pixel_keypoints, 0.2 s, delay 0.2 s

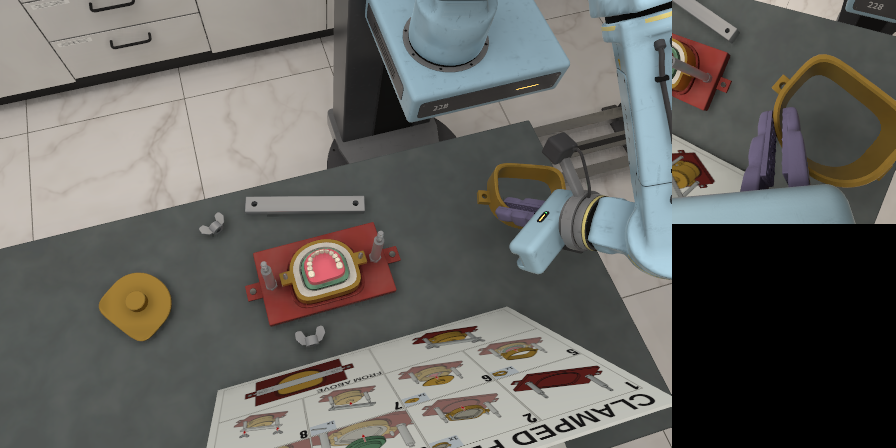R 230 -21 654, -54 -18 82, 68 -67 30, 7. Camera 708, 1 -39 -92

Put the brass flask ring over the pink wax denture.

R687447450628408478642402469
